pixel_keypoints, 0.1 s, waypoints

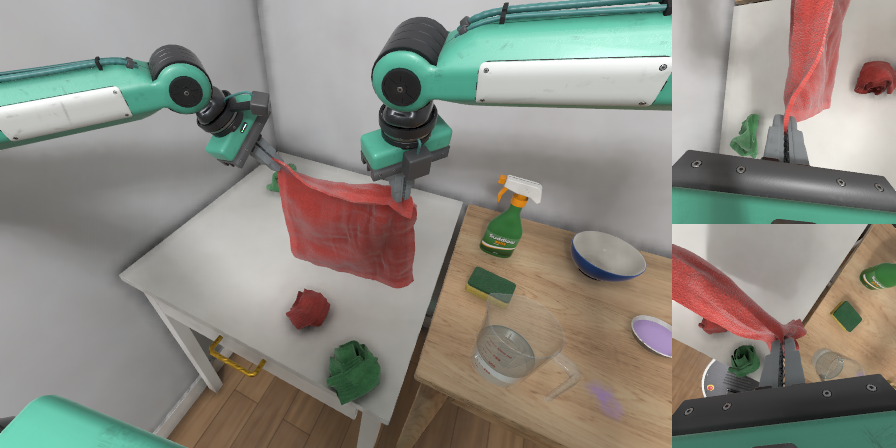R 104 -51 506, 11 56 82, 94 -33 9, 3. L -116 -116 597, 46 39 80, -39 90 -21, 3. Base. Head 17 42. Camera 1389, 0 -74 -67

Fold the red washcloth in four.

R561394508550480506566471507 L388372509433435509436423507 B500500500 E499500
